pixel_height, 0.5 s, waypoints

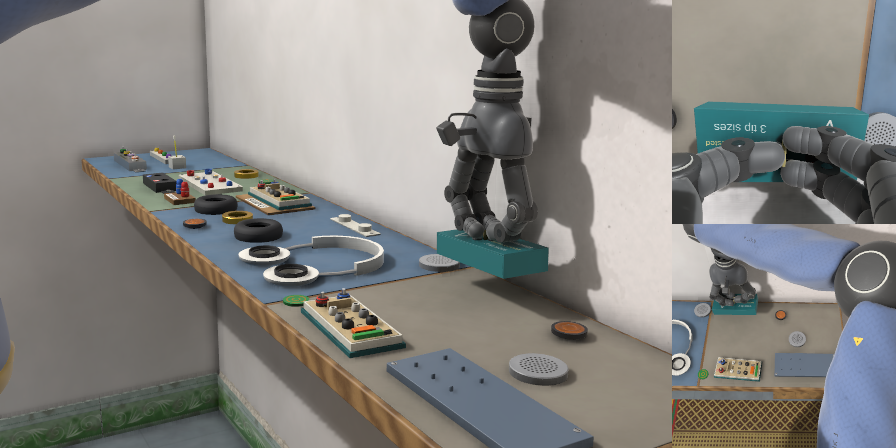R 198 286 994, 0 100 0, -43 0 90, 0, tips 0 -11 158, 15 8 160, -15 9 160. Camera 361, 0 26 97, 100 0 0

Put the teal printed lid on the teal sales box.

R375260078505508501500t500505497i500495498m500495498
